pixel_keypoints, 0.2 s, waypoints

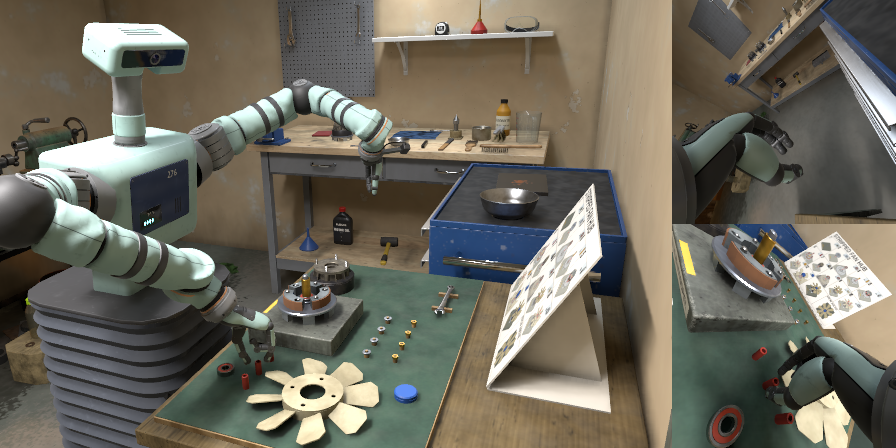R -141 238 986, 4 94 33, 99 -8 12, 11, tips 13 23 104, 13 56 105, 5 36 62. L 99 -91 1464, 4 95 32, 11 32 -94, 24, tips 12 -21 105, 20 -57 105, 6 -57 105. Base. Camera 583, -4 -95 -32

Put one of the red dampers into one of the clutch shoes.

R415611502411703502430699502t500500500i500500500m500500500 L535380500538449503535445498t500500499m500500500 B500500500
